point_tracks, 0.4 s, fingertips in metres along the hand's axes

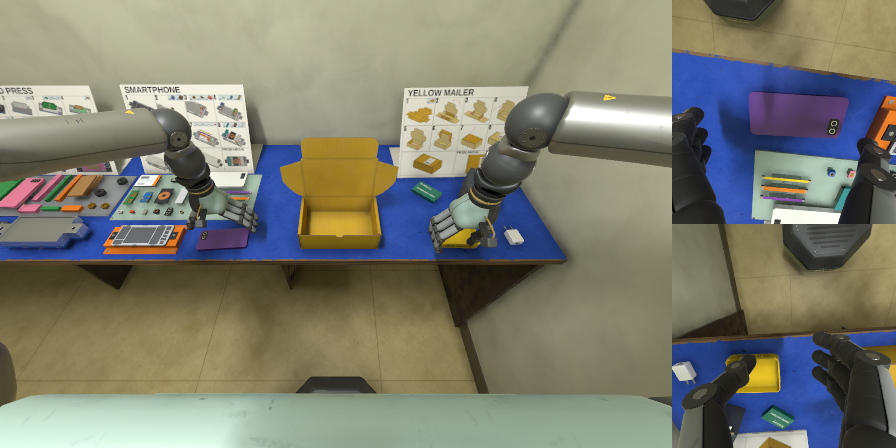R 288 39 602, 0 61 79, -100 1 -1, 64, tips 0 -42 145, 23 41 146, 0 40 146, -23 40 146. L -326 6 722, 0 61 79, -100 4 -4, 126, tips 0 91 135, 23 -90 136, 0 -90 136, -23 -90 136. Base. Head 0 52. Camera 642, 0 -61 -79
0: (476.1, 206.2, 0.507)
1: (471.1, 239.1, 0.602)
2: (436.5, 239.5, 0.601)
3 thumb: (0.000, -0.042, 0.145)
4 index: (0.023, 0.041, 0.146)
5 middle: (0.000, 0.040, 0.146)
6 ring: (-0.023, 0.040, 0.146)
10: (205.8, 196.1, 0.627)
11: (197.0, 226.2, 0.719)
12: (248.0, 223.9, 0.724)
13 thumb: (0.000, 0.091, 0.135)
14 index: (0.023, -0.090, 0.136)
15 middle: (0.000, -0.090, 0.136)
16 ring: (-0.023, -0.090, 0.136)
base: (0.000, 0.000, 0.000)
head: (0.001, 0.907)

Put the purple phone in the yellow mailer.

0: (476.2, 206.2, 0.507)
1: (471.1, 239.1, 0.602)
2: (436.6, 239.5, 0.601)
3 thumb: (0.000, -0.042, 0.144)
4 index: (0.023, 0.040, 0.146)
6 ring: (-0.023, 0.041, 0.146)
10: (200.9, 201.6, 0.641)
11: (192.8, 230.5, 0.733)
12: (243.0, 228.0, 0.739)
13 thumb: (0.000, 0.094, 0.133)
14 index: (0.023, -0.092, 0.135)
15 middle: (0.000, -0.092, 0.135)
16 ring: (-0.023, -0.092, 0.135)
